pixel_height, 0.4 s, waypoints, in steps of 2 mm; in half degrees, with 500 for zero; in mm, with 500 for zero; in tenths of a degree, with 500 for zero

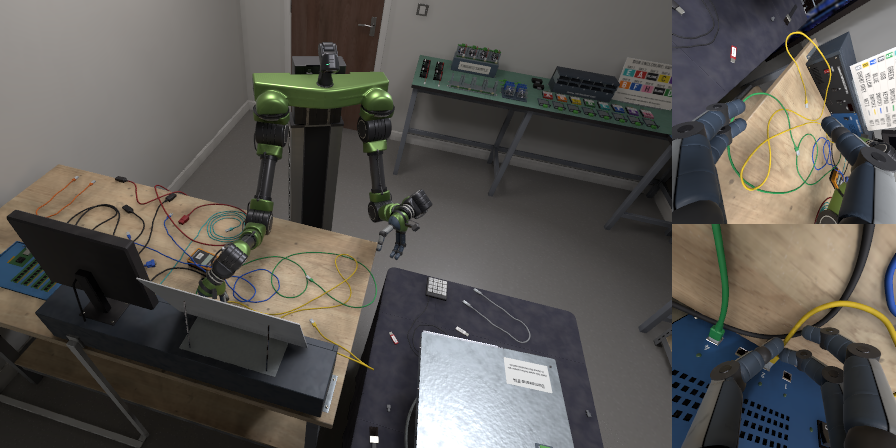R -332 1215 744, -6 97 -23, 90 16 42, 6, tips 0 -9 145, 12 28 146, -12 1 142. L 277 1052 931, -33 63 -70, -70 -66 -26, 84, tips 0 51 145, 12 -50 147, -12 -50 147. Base. Camera 2107, 6 70 71, 100 -8 0

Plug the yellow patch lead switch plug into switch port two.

R210314446500500500494t500500501i500500500m500493495 L386250527500500500501t500500500i500500500m500500500 B500500500
